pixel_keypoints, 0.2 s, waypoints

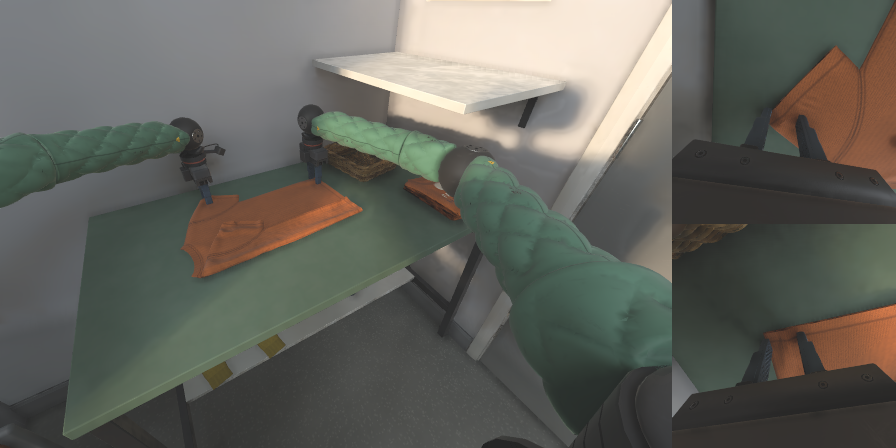R -76 -166 1008, 0 78 62, 59 50 -64, 36. L -420 -87 906, -1 79 62, 59 50 -63, 35. Base. Head -21 38. Camera 510, 0 -78 -62

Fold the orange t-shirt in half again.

R477384501475428498482435505 L360410501373465504369456498 B500500500
